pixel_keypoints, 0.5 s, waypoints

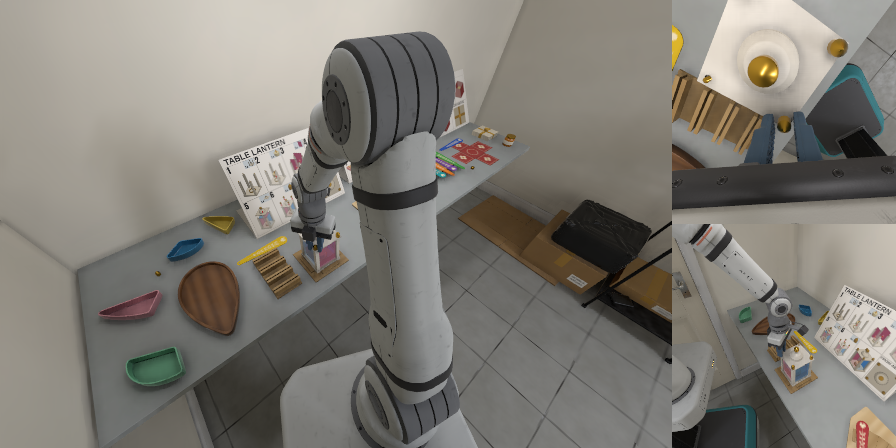R -60 66 754, 0 68 73, 96 19 -18, 19. Base. Head -14 47. Camera 736, 0 -68 -73

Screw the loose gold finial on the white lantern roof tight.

R476489499472533493485531505
